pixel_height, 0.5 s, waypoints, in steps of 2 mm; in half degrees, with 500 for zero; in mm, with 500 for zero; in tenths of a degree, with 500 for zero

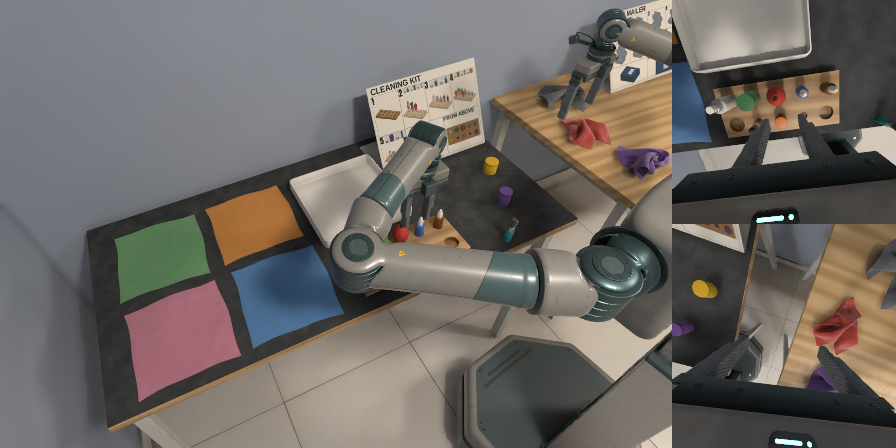R 741 811 1199, 0 100 0, 83 0 56, 128. L 181 856 775, 0 100 0, 90 0 43, 52. Base. Camera 1810, -3 75 66, 100 4 0

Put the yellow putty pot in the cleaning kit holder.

R575106499 L438194477500500500504
